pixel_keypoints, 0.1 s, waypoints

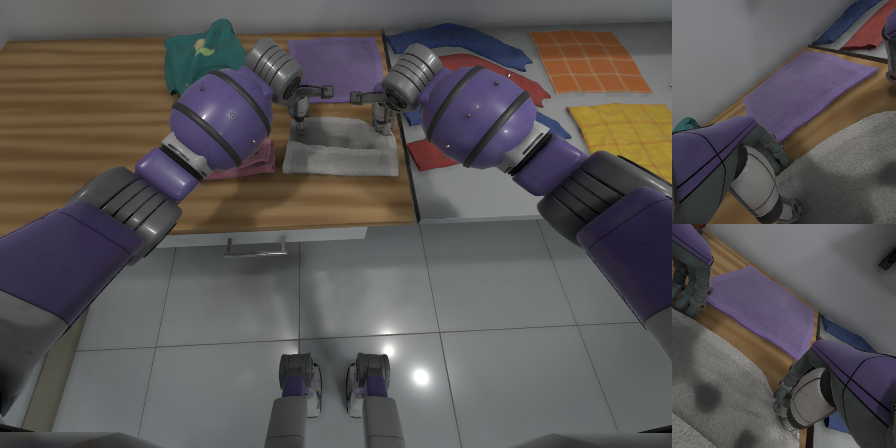R 99 -226 631, 0 44 90, 1 -90 44, 0, tips 16 45 122, 21 57 126, 4 55 125, -13 51 122. L -79 -242 641, 0 43 90, -1 90 -43, 42, tips 15 -18 124, 21 -75 126, 4 -74 126, -13 -75 122. Base. Head 0 66. Camera 1262, 0 -41 -91

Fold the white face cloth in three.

R550282502t502523489i499482492m501491496r500500500 L459275502465359503466334499t500497499i500503499m500501500r500505500 B500501500 E500497
